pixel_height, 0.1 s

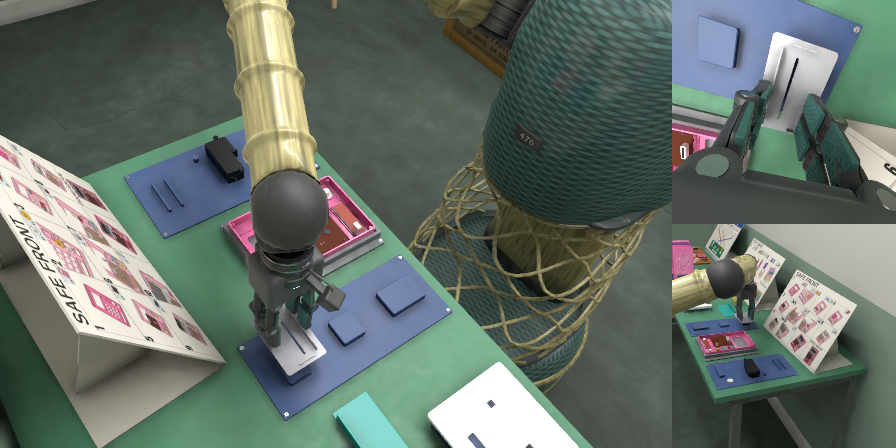R -11 738 420, -1 100 -1, -81 -2 -59, 38. Camera 799, 7 78 62, 100 -8 0

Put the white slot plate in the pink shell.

R278287062501500499496
